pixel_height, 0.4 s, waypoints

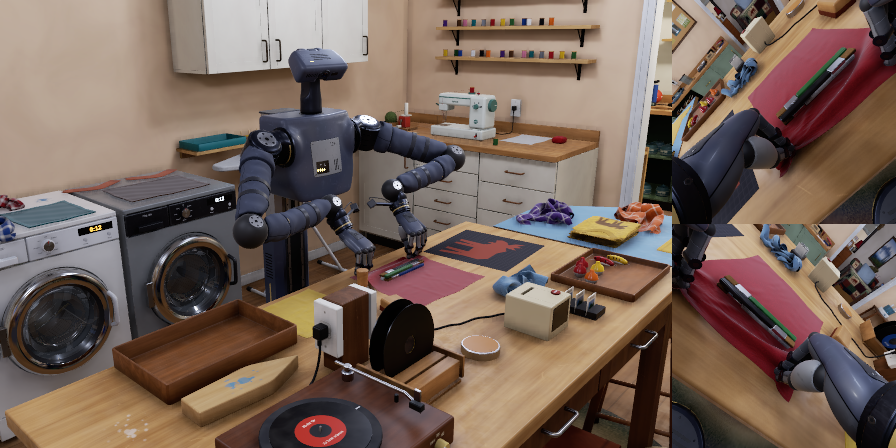R 72 719 1795, 2 100 -1, 80 -3 -59, 0, tips 14 45 125, 21 51 126, 4 47 125, -13 47 122, -28 49 109. L 227 718 1936, 2 100 -2, -55 3 83, 0, tips 13 -46 124, 21 -50 125, 4 -49 126, -13 -47 122, -28 -49 109. Base. Camera 734, -1 30 95, 100 2 0

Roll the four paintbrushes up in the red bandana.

R363269022501500501501t503524491i498485494m501494496r500500500l500500500 L409252022502500501500t504481491i498513494m501507496r500500500 B500500500
